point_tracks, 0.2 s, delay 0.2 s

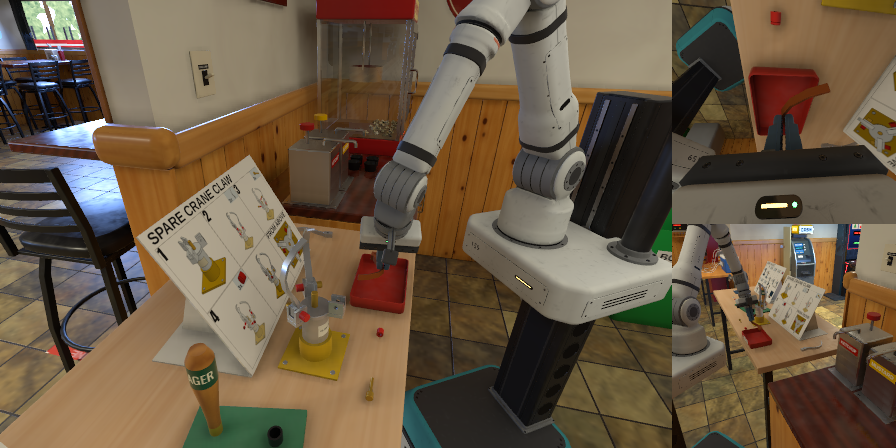R 100 82 746, -2 64 77, -100 -7 3, 4. Base. Camera 1423, 1 -89 -46
0: (390.3, 225.8, 0.654)
1: (387.9, 262.3, 0.746)
2: (376.6, 261.4, 0.747)
base: (0.000, 0.000, 0.000)

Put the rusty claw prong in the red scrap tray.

0: (395.2, 249.9, 0.702)
1: (392.7, 271.1, 0.808)
2: (383.9, 270.7, 0.809)
base: (0.000, 0.000, -0.001)
